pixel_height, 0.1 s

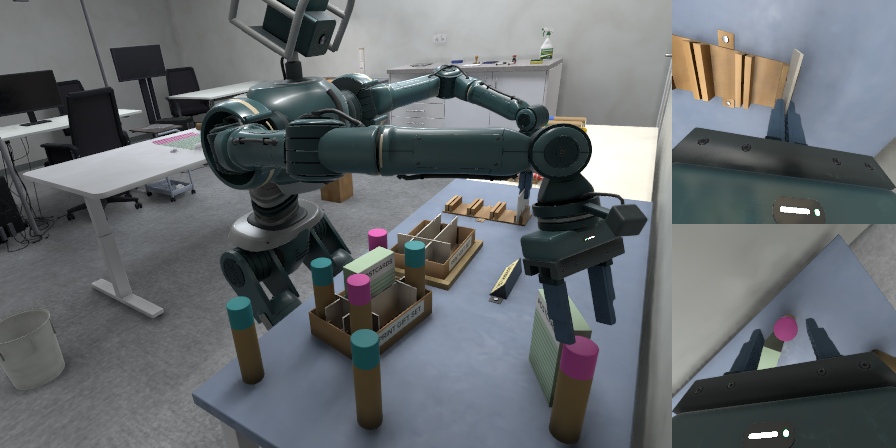R 273 341 416, 15 94 -30, -91 0 -42, 59. L 489 448 1109, 0 100 -1, 82 0 -58, 2. Base. Camera 527, -3 41 91, 100 8 0

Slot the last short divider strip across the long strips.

R584322187 L525182112501510499498 B500500500
